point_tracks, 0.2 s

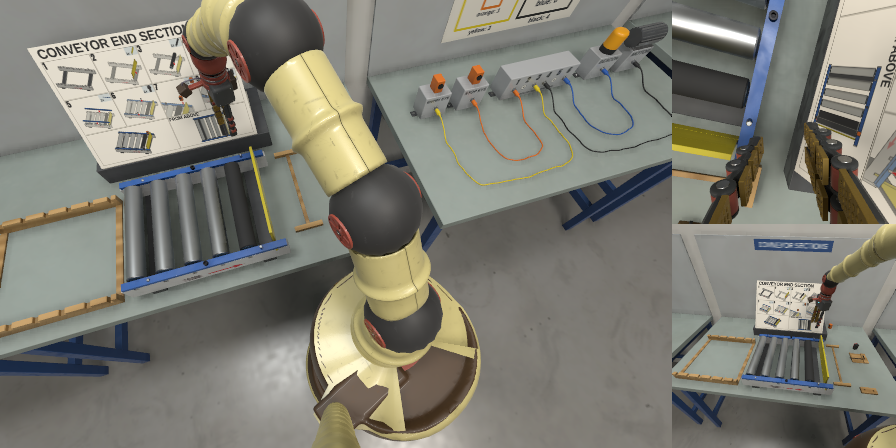R -318 -296 935, -12 37 92, -55 -80 24, 42. Base. Camera 905, 0 -44 -90
0: (218.5, 92.4, 0.824)
1: (232.3, 130.4, 0.927)
2: (222.4, 115.1, 0.942)
base: (0.000, 0.000, 0.000)

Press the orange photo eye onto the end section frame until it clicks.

0: (232.3, 88.8, 0.832)
1: (245.9, 124.5, 0.941)
2: (230.0, 112.3, 0.946)
